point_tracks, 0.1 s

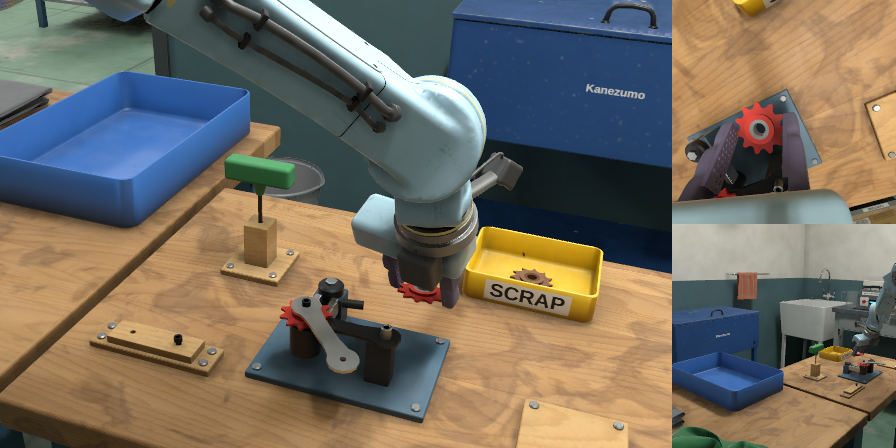R 101 63 711, 17 66 73, 83 30 -47, 44. Camera 1272, 4 -88 -48
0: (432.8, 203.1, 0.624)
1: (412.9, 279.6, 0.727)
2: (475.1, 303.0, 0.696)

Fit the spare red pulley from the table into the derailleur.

0: (408.1, 195.5, 0.589)
1: (398.2, 280.1, 0.688)
2: (451.4, 302.9, 0.660)
